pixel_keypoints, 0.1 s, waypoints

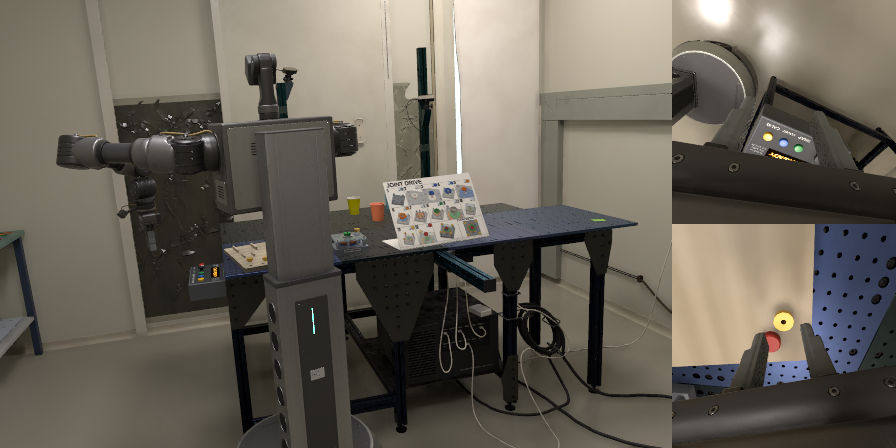R -232 14 2435, 7 98 20, -55 -13 82, 36. L -661 78 1939, 9 98 20, -44 -14 89, 60. Base. Camera 574, -7 -98 -20

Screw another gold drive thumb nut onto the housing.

R447478504452518504446516504 L311482500315528500318534500 B500500500
